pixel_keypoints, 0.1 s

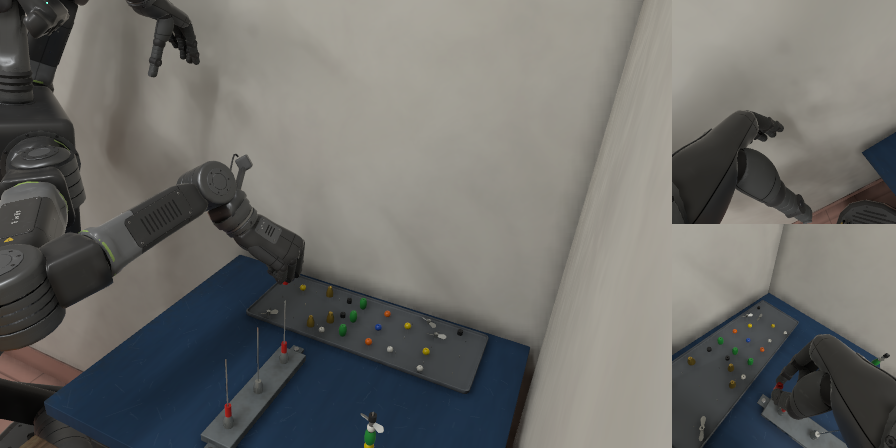R -89 89 957, 3 71 70, 97 16 -20, 0, tips 15 35 124, 16 55 126, 7 45 64, -10 42 58, -22 41 52. L -315 -311 1059, -11 84 53, -44 44 -78, 96, tips 15 12 123, 21 -106 124, 4 -106 125, -13 -107 122, -28 -104 102. Base. Camera 693, 6 -89 -45

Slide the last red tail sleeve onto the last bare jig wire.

R429504448436577452445582449t501507498i501492498m500499500r500500500l501499501 L335164500318270500358252500 B500500500
